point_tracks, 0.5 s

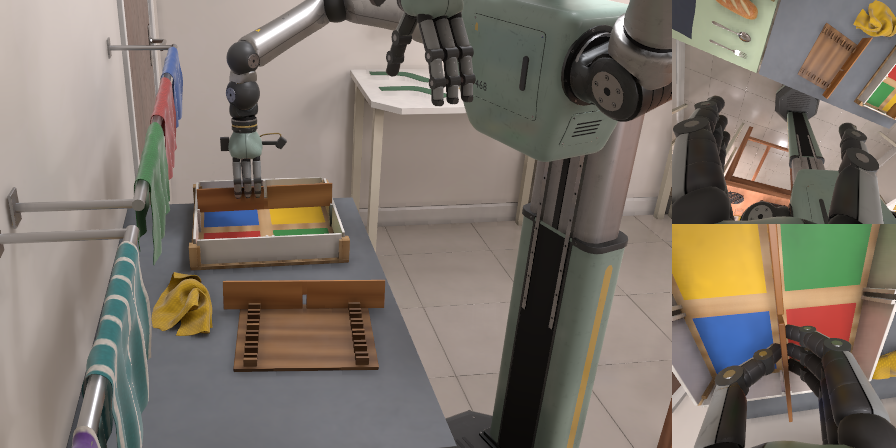R -211 -80 1709, 0 94 35, 15 35 -92, 0, tips 0 -9 144, 23 8 146, 0 8 146, -23 8 146. L 117 -200 979, -2 90 44, -45 -40 80, 126, tips 0 76 145, 23 -74 147, 0 -74 147, -23 -74 147. Base. Camera 800, 3 -90 -44
0: (244.3, 140.4, 1.667)
1: (246.4, 188.2, 1.719)
2: (246.7, 190.7, 1.700)
3: (0.000, -0.009, 0.144)
4: (0.023, 0.008, 0.146)
5: (0.000, 0.008, 0.146)
6: (-0.023, 0.008, 0.146)
10: (427.7, -14.5, 0.927)
11: (392.9, 64.8, 1.037)
12: (451.6, 90.6, 0.921)
13: (0.000, 0.076, 0.145)
14: (0.023, -0.074, 0.147)
15: (0.000, -0.074, 0.147)
16: (-0.023, -0.074, 0.147)
base: (0.000, 0.000, 0.000)

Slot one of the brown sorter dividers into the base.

0: (244.8, 142.0, 1.669)
1: (246.6, 189.6, 1.720)
2: (247.0, 192.2, 1.702)
3: (0.000, 0.017, 0.129)
4: (0.023, -0.012, 0.135)
5: (0.000, -0.009, 0.138)
6: (-0.023, -0.010, 0.137)
10: (427.9, -14.6, 0.927)
11: (393.0, 64.8, 1.037)
12: (451.7, 90.6, 0.921)
